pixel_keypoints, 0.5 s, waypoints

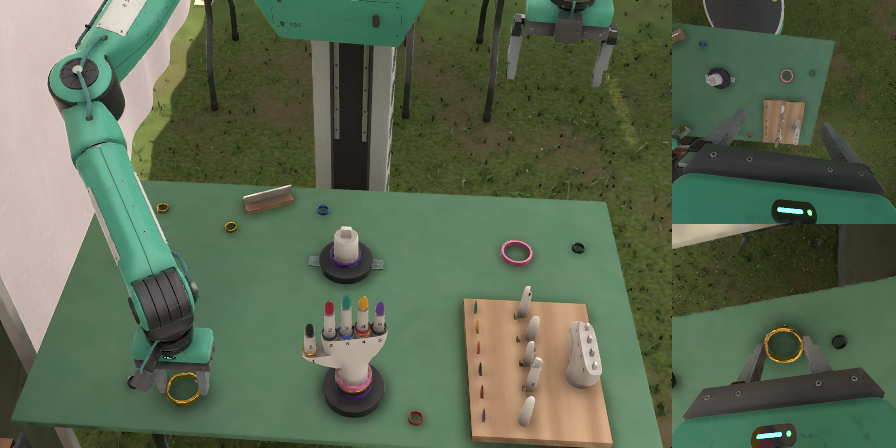R -238 251 1246, 1 70 71, -100 -5 5, 55. L 317 -220 1162, 1 70 72, 99 11 -11, 110. Base. Camera 1094, -1 -70 -71

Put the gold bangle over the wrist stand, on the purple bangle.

R415526530443603529400600529 L732162500761278500671267500 B500500500
